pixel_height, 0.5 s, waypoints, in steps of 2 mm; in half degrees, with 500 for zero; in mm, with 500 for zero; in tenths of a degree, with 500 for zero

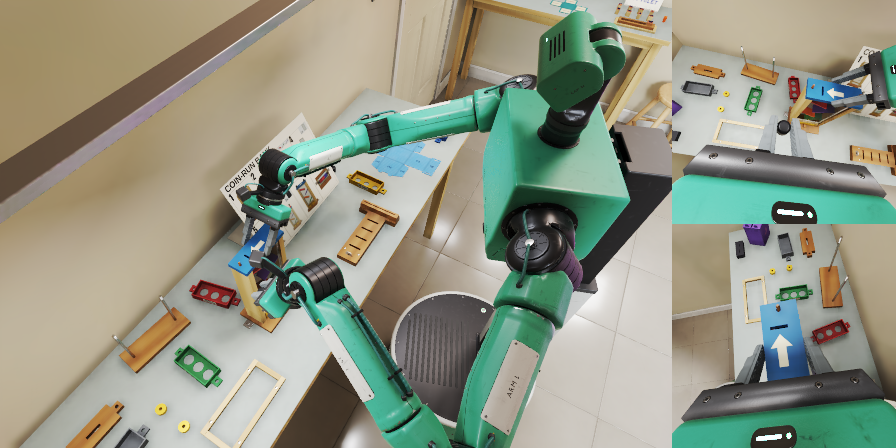R -204 862 626, -31 80 -51, -86 0 52, 57. L -158 774 444, -58 73 34, 50 -1 87, 19. Base. Camera 1936, 0 78 63, 100 1 0

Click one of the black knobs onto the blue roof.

R256244537500500500515 L250263569499502499481 B500500500
